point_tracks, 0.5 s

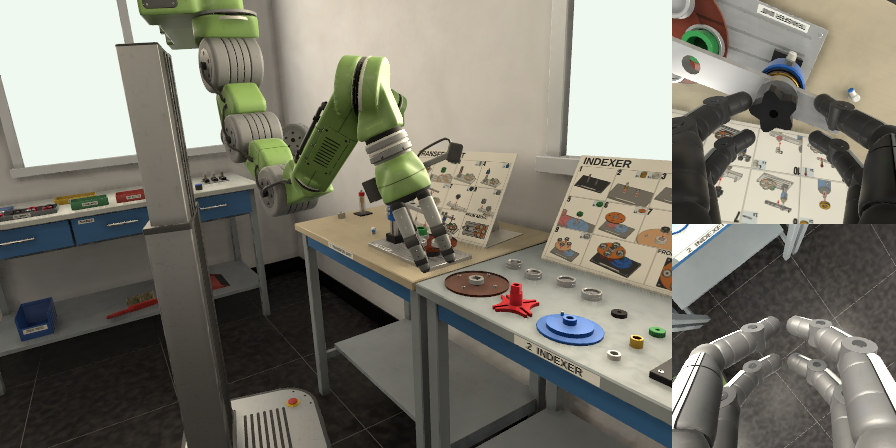R 138 44 623, 41 91 10, -15 17 -97, 4, tips 18 -10 147, 18 10 147, -18 10 147, -18 -10 147. L 189 -116 1398, 10 95 29, -72 -13 68, 50, tips 18 32 147, 18 -34 146, -18 -34 146, -18 31 147. Base. Camera 455, -8 -96 -26
0: (400.0, 176.0, 0.612)
1: (433.0, 252.6, 0.635)
2: (434.1, 256.7, 0.612)
3: (0.018, -0.010, 0.147)
4: (0.018, 0.010, 0.147)
5: (-0.018, 0.010, 0.147)
6: (-0.018, -0.010, 0.147)
10: (392.8, 147.9, 1.364)
11: (386.3, 185.4, 1.422)
12: (404.5, 187.0, 1.374)
13: (0.018, 0.032, 0.147)
14: (0.018, -0.034, 0.146)
15: (-0.018, -0.034, 0.146)
16: (-0.018, 0.031, 0.147)
base: (0.000, 0.000, 0.000)

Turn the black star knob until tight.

0: (400.0, 176.0, 0.612)
1: (433.0, 252.6, 0.635)
2: (434.1, 256.8, 0.612)
3: (0.018, -0.010, 0.146)
4: (0.018, 0.010, 0.146)
5: (-0.018, 0.010, 0.146)
10: (392.5, 145.1, 1.362)
11: (386.4, 182.7, 1.419)
12: (403.8, 184.2, 1.373)
14: (0.018, -0.032, 0.146)
15: (-0.018, -0.032, 0.146)
16: (-0.018, 0.030, 0.146)
